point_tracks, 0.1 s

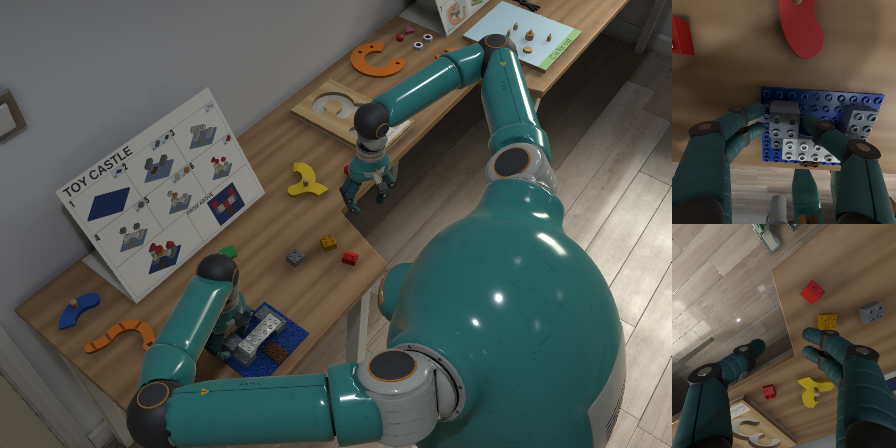R 70 -50 1424, 0 64 77, -93 27 -23, 41, tips 0 -30 145, 12 28 147, -12 28 147. L -213 237 1299, -2 64 77, 61 -60 52, 41, tips 0 30 145, 12 -29 147, -12 -28 147. Base. Camera 1195, 1 -64 -77
0: (368.5, 162.2, 1.332)
1: (378.7, 197.1, 1.431)
2: (353.7, 204.3, 1.417)
3: (0.000, -0.030, 0.145)
4: (0.012, 0.028, 0.147)
5: (-0.012, 0.028, 0.147)
10: (223.9, 307.8, 1.206)
11: (240.8, 329.3, 1.314)
12: (220.0, 350.1, 1.283)
13: (0.000, 0.030, 0.145)
14: (0.012, -0.029, 0.147)
15: (-0.012, -0.028, 0.147)
base: (0.000, 0.000, 0.000)

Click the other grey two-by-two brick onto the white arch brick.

0: (368.5, 162.3, 1.332)
1: (378.7, 197.2, 1.431)
2: (353.7, 204.4, 1.417)
4: (0.012, 0.029, 0.147)
5: (-0.012, 0.029, 0.147)
10: (223.6, 306.3, 1.202)
11: (240.6, 327.9, 1.310)
12: (219.6, 348.9, 1.279)
